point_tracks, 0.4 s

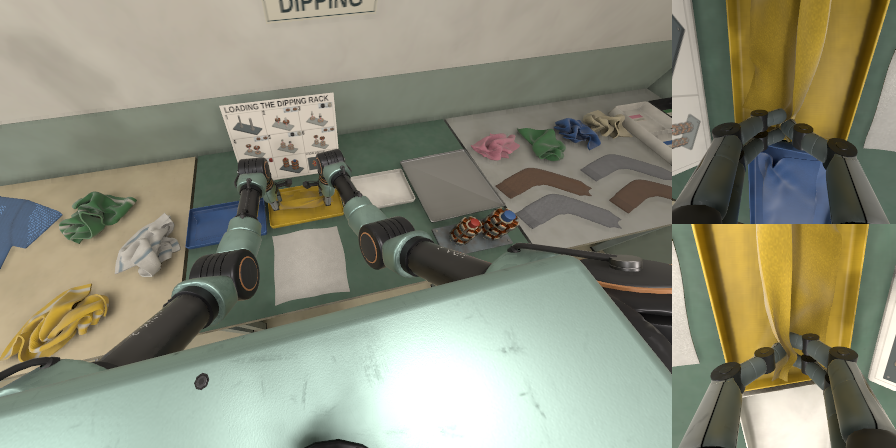R -44 -102 881, -11 34 93, -21 -93 31, 0, tips 0 -5 142, 12 8 145, -12 7 145. L -224 -86 851, 1 27 96, 24 94 -26, 0, tips 0 5 142, 12 -6 144, -12 -6 144. Base. Camera 769, 0 -48 -88
0: (326.2, 181.5, 0.769)
1: (324.4, 199.4, 0.878)
2: (323.4, 194.8, 0.884)
3: (0.000, -0.005, 0.142)
4: (0.012, 0.008, 0.145)
5: (-0.012, 0.007, 0.145)
10: (266.3, 187.1, 0.736)
11: (276.4, 202.9, 0.849)
12: (275.5, 198.1, 0.854)
13: (0.000, 0.005, 0.142)
14: (0.012, -0.006, 0.144)
15: (-0.012, -0.006, 0.144)
base: (0.000, 0.000, 0.000)

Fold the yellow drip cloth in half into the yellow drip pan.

0: (325.3, 178.4, 0.765)
1: (323.7, 196.5, 0.874)
2: (322.6, 192.0, 0.880)
3: (0.000, 0.005, 0.137)
4: (0.012, 0.000, 0.141)
5: (-0.012, -0.002, 0.141)
10: (265.2, 181.2, 0.726)
11: (275.5, 196.6, 0.841)
12: (274.5, 191.7, 0.845)
13: (0.000, -0.019, 0.126)
14: (0.012, 0.013, 0.133)
15: (-0.012, 0.014, 0.134)
